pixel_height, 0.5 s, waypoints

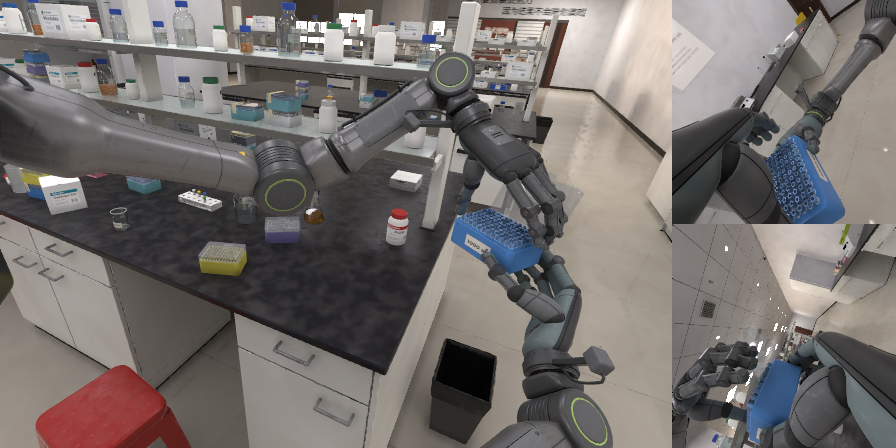R 298 307 495, -44 -39 81, 88 -1 47, 80, tips 18 8 149, 25 105 149, 4 106 149, -15 99 145, -33 101 130. L 274 267 523, 22 97 -4, -43 14 89, 114, tips 18 24 141, 25 -138 140, 4 -136 143, -15 -135 138, -32 -126 120. Camera 669, 2 47 88, 100 -4 0

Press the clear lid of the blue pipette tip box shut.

R511254362500500500485t502537495i500478499m500486499r500500500l500500500 L522169486485477507500t501501499i500502501m500499500r500499499l498492494
